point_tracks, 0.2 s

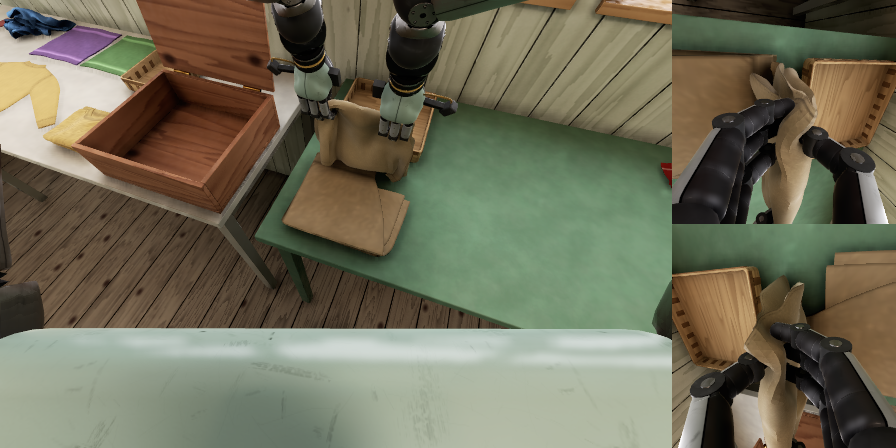R 137 -213 587, 11 20 97, -33 93 -15, 5, tips 0 -17 143, 23 -3 144, 0 5 147, -23 -1 144. L -28 -271 616, 12 20 97, 34 -93 15, 4, tips 0 17 144, 23 1 144, 0 -6 147, -23 3 145. Base. Head 0 60. Camera 618, 0 -49 -87
0: (403.0, 92.3, 0.470)
1: (397.1, 124.2, 0.589)
2: (393.9, 133.8, 0.585)
3: (0.000, -0.017, 0.143)
4: (0.023, -0.003, 0.144)
5: (0.000, 0.005, 0.147)
6: (-0.023, -0.001, 0.144)
10: (312.4, 69.9, 0.499)
11: (324.8, 104.4, 0.617)
12: (321.3, 113.4, 0.614)
13: (0.000, 0.017, 0.144)
14: (0.023, 0.001, 0.144)
15: (0.000, -0.006, 0.147)
16: (-0.023, 0.003, 0.145)
base: (0.000, 0.000, 0.000)
head: (0.001, 1.051)

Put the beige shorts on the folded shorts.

0: (398.9, 104.9, 0.473)
1: (394.0, 133.7, 0.591)
2: (391.4, 141.6, 0.589)
3: (0.000, 0.007, 0.131)
4: (0.023, -0.011, 0.139)
5: (0.000, -0.010, 0.139)
6: (-0.023, -0.010, 0.139)
10: (308.6, 81.8, 0.502)
11: (321.7, 113.5, 0.620)
12: (318.9, 121.0, 0.618)
13: (0.000, -0.009, 0.131)
14: (0.023, 0.010, 0.139)
15: (0.000, 0.012, 0.138)
16: (-0.023, 0.014, 0.138)
